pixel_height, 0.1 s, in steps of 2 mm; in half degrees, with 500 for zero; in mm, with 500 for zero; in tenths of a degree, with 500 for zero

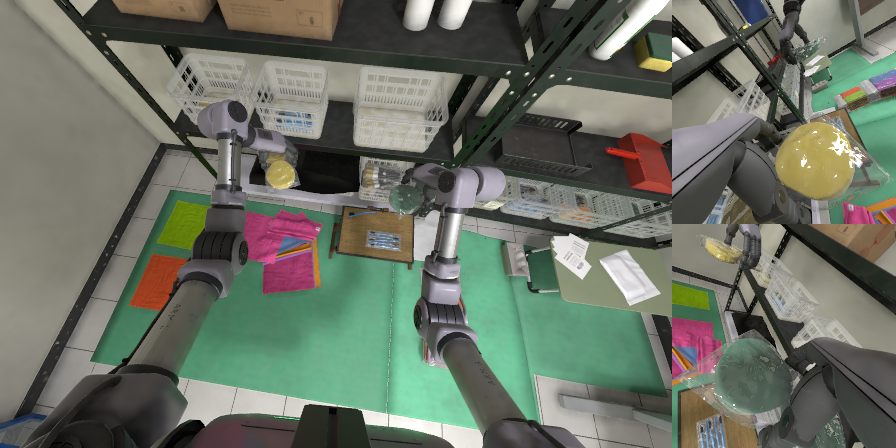R 246 619 346, -2 100 2, -52 -3 85, 72, tips 16 0 124, 24 87 125, 5 88 126, -14 84 122, -36 83 109. L -180 613 446, 3 100 1, -96 3 -27, 74, tips 15 2 124, 24 -87 125, 5 -87 125, -14 -83 122, -36 -83 109. Base. Camera 1373, 0 93 36, 100 0 0

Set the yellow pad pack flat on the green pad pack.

R411195367500500500485t499504500i500497500m500499500r500498500l500499500 L281167370500500500485t500493500i500503500m500500500r500502500l500501500 B500500500
